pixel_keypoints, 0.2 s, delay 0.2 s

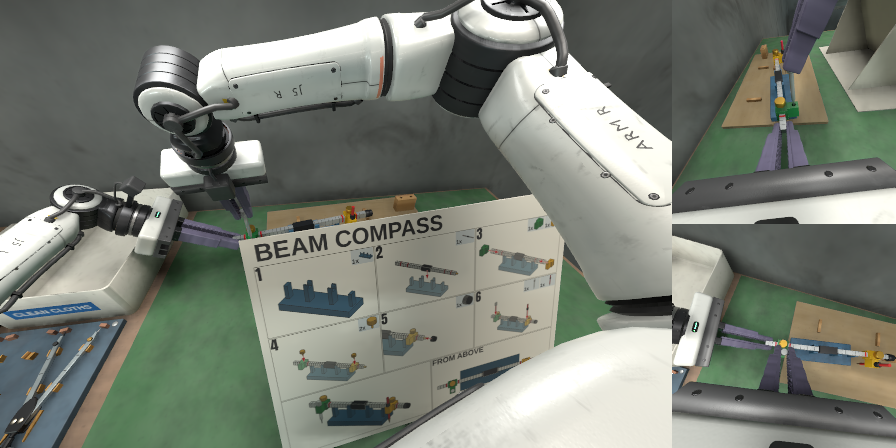R -187 -26 465, -12 40 91, 96 -18 21, 11. L -238 40 543, 78 27 56, 29 64 -71, 10. Base. Head -25 42. Camera 464, 0 -75 -67

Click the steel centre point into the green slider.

R395460572406503558416500553 L338505500398529506398519493 B500500500
